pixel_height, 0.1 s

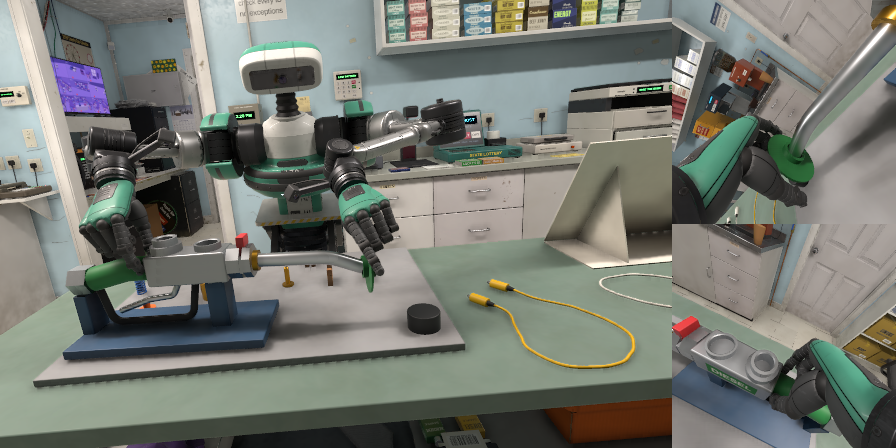R -321 186 570, 26 96 1, 1 0 -100, 20, tips 15 21 125, 15 69 125, 7 45 63, -10 43 56, -22 41 51. L 44 219 562, 32 91 -28, 2 29 96, 65, tips 15 8 124, 15 -101 125, 6 -43 75, -10 -41 66, -22 -39 59. Base. Camera 329, -2 26 97, 100 9 0

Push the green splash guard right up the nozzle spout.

R144263138500500500485t501515497i502486496r500500500l500500500 L375264109501495499493t500493500i500507500m500500500r500500500l500500500 B500500500
